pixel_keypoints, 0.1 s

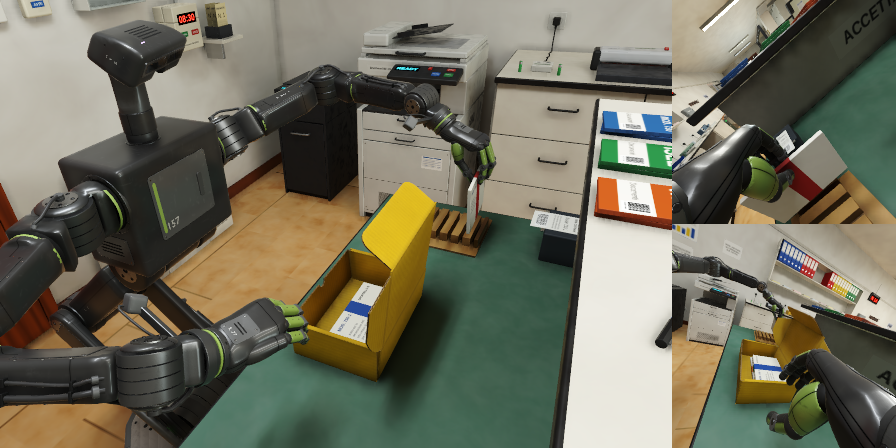R -98 169 701, 17 46 87, 73 -66 20, 47, tips 15 16 124, 21 78 126, 4 78 125, -13 78 122, -27 81 109. L 325 -106 1096, 28 90 35, -76 -2 65, 1, tips 16 -40 122, 20 -58 125, 4 -56 124, -12 -54 121, -27 -55 109. Base. Camera 1460, -5 -85 -52

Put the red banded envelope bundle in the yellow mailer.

R406633500416693499452642501t500500500i500501500m500500500r500500500l500500500 L611342484618418483624418487t502475488i500520491m500506497r500503499l500500500 B500500500
